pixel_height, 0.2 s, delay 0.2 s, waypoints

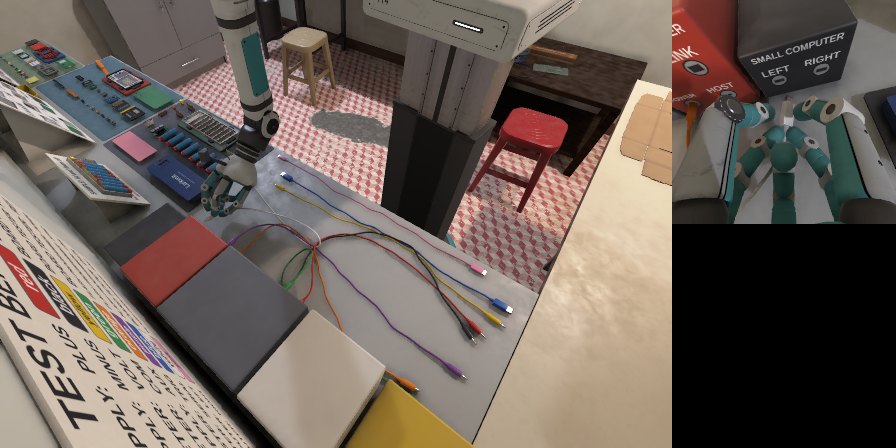R -318 623 513, -47 61 -63, 8 74 66, 24, tips 0 -29 146, 28 -9 147, 6 8 147, 12 -17 93, -7 -3 146. Base. Camera 669, -2 80 60, 100 3 0

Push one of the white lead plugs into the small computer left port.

R214214044500481500499t500500500i500500500m498499498r500500500l502501498 B500499500
